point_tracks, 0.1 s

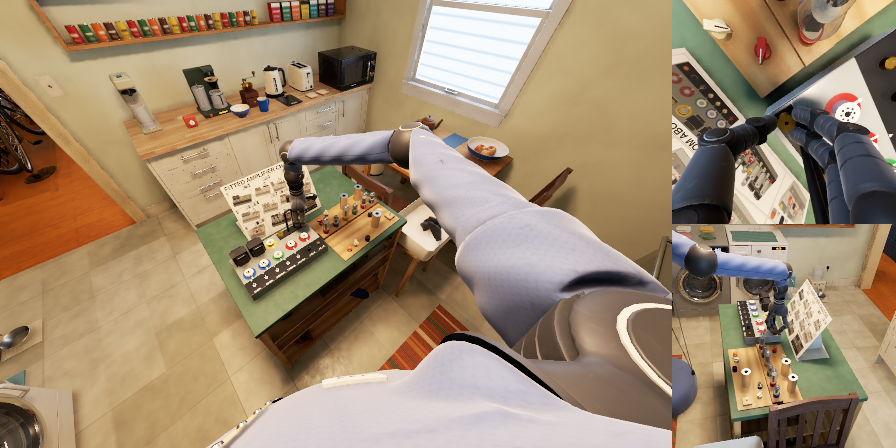R -168 -21 1084, -1 65 76, 4 76 -65, 16, tips 0 -20 177, 15 20 178, -15 18 178. Base. Head -17 49. Camera 1737, 1 -65 -76
0: (297.3, 200.7, 0.993)
1: (300.6, 216.0, 1.096)
2: (300.1, 221.5, 1.072)
3: (0.000, -0.020, 0.177)
4: (0.015, 0.020, 0.178)
5: (-0.015, 0.018, 0.178)
base: (0.000, 0.000, 0.000)
head: (-0.294, 0.847)

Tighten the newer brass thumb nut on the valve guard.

0: (297.1, 200.4, 0.992)
1: (298.9, 215.0, 1.097)
2: (301.5, 222.0, 1.068)
3: (0.000, -0.026, 0.177)
4: (0.015, 0.026, 0.178)
5: (-0.015, 0.025, 0.178)
